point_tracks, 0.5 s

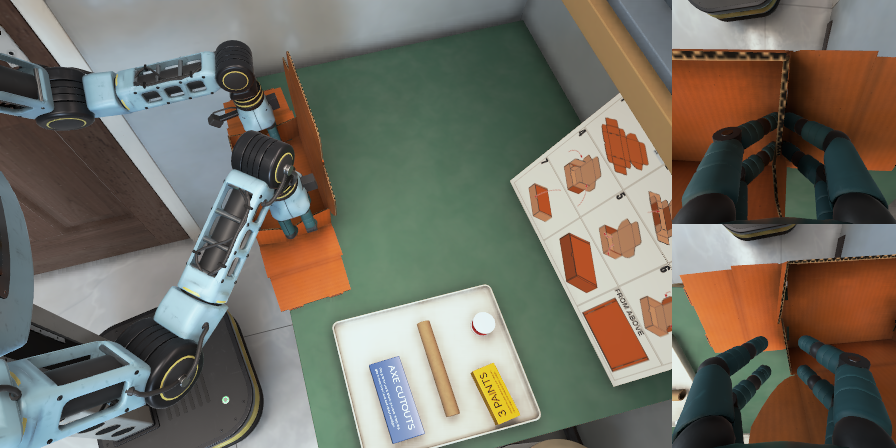R -66 -19 898, 16 32 93, -26 -90 35, 31, tips 18 -24 132, 19 23 132, -19 23 131, -19 -23 131. L -144 -179 1069, 16 44 88, -30 -83 47, 0, tips 19 5 129, 19 -8 130, -19 -11 130, -19 4 129. Base. Camera 901, -4 -43 -90
0: (281.2, 186.7, 0.786)
1: (301.9, 225.4, 0.888)
2: (295.2, 200.3, 0.907)
3: (0.018, -0.024, 0.132)
4: (0.019, 0.023, 0.132)
5: (-0.019, 0.023, 0.131)
6: (-0.019, -0.023, 0.131)
10: (251.0, 103.3, 0.963)
11: (267.0, 136.5, 1.074)
12: (269.2, 143.5, 1.065)
13: (0.019, 0.005, 0.129)
14: (0.019, -0.008, 0.130)
15: (-0.019, -0.011, 0.130)
16: (-0.019, 0.004, 0.129)
base: (0.000, 0.000, 0.000)

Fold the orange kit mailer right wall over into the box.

0: (243.4, 287.2, 0.768)
1: (274.7, 295.3, 0.884)
2: (263.6, 257.6, 0.886)
3: (0.018, -0.033, 0.131)
4: (0.019, 0.033, 0.131)
5: (-0.019, 0.033, 0.131)
6: (-0.019, -0.034, 0.131)
10: (250.6, 107.9, 0.972)
11: (267.3, 139.7, 1.083)
12: (269.5, 146.6, 1.074)
13: (0.018, -0.003, 0.126)
14: (0.019, 0.008, 0.123)
15: (-0.019, 0.002, 0.124)
16: (-0.019, -0.008, 0.123)
